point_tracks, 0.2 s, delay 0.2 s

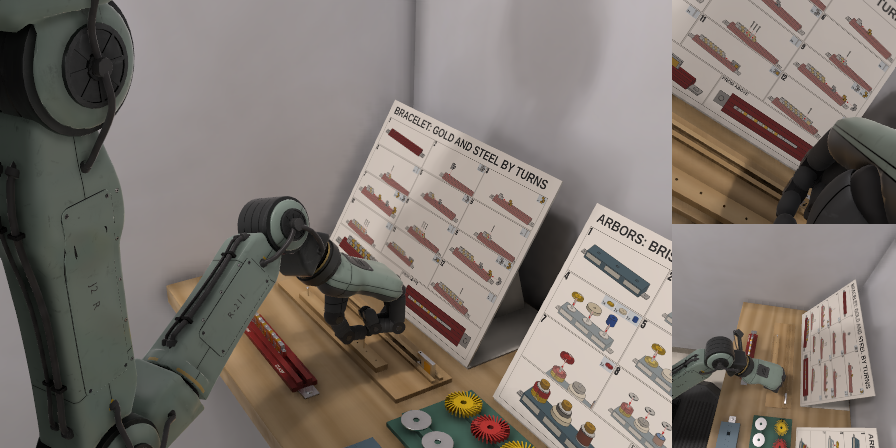R 46 164 1229, 8 88 48, 91 -26 32, 0, tips 22 46 128, 25 63 130, 8 52 88, -13 49 78. Camera 756, -2 -89 -45
0: (361.3, 265.9, 1.172)
1: (360.6, 339.5, 1.225)
2: (373.2, 335.3, 1.232)
3: (0.022, 0.046, 0.128)
4: (0.025, 0.063, 0.130)
5: (0.008, 0.052, 0.088)
6: (-0.013, 0.049, 0.078)

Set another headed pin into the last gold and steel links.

0: (297.5, 251.4, 1.181)
1: (299.6, 325.1, 1.235)
2: (312.5, 321.1, 1.241)
3: (0.023, 0.050, 0.127)
4: (0.026, 0.059, 0.128)
5: (0.008, 0.052, 0.083)
6: (-0.013, 0.049, 0.074)
